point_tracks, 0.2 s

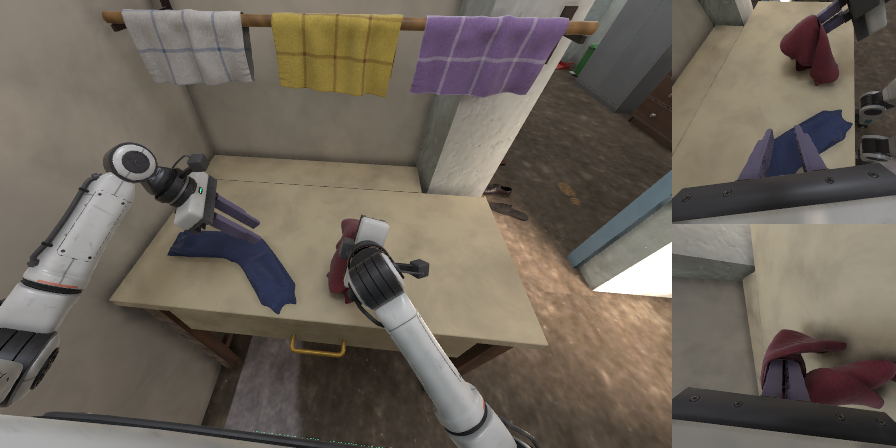R 51 25 599, -2 -20 98, -26 95 19, 6. L -196 16 598, 55 44 71, 24 73 -64, 38. Base. Head 6 49. Camera 1339, 0 -66 -75
0: (362.5, 248.7, 0.482)
1: (357.8, 228.2, 0.597)
2: (354.9, 238.4, 0.601)
10: (206.3, 204.6, 0.512)
11: (252.7, 239.1, 0.579)
12: (252.0, 220.7, 0.616)
base: (0.000, 0.000, 0.000)
head: (0.099, 0.850)

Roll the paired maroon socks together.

0: (366.5, 242.7, 0.490)
1: (360.0, 218.4, 0.600)
2: (356.9, 228.9, 0.608)
10: (206.3, 204.5, 0.513)
11: (252.7, 239.0, 0.579)
12: (252.0, 220.6, 0.616)
